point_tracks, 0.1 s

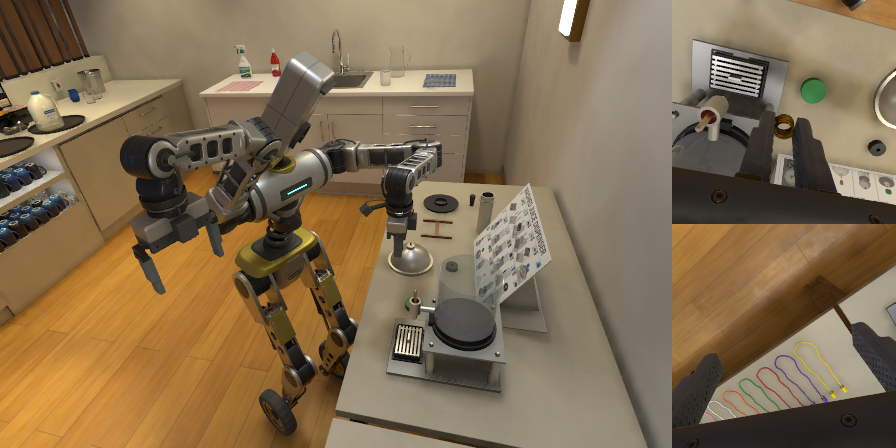R -258 76 696, 8 83 55, 63 -47 62, 110. L 168 69 1064, 8 83 55, 25 -55 80, 17. Base. Camera 941, -8 -83 -55
0: (167.5, 207.8, 0.630)
1: (155.0, 286.9, 0.656)
2: (218.7, 247.3, 0.737)
10: (397.9, 211.0, 0.998)
11: (398.4, 244.8, 1.079)
12: (396.7, 253.0, 1.050)
base: (0.000, 0.000, 0.000)

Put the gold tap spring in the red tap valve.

0: (167.3, 207.7, 0.631)
1: (154.9, 286.8, 0.656)
2: (218.6, 247.2, 0.737)
10: (399.9, 213.0, 0.991)
11: (399.8, 248.7, 1.065)
12: (398.9, 253.2, 1.050)
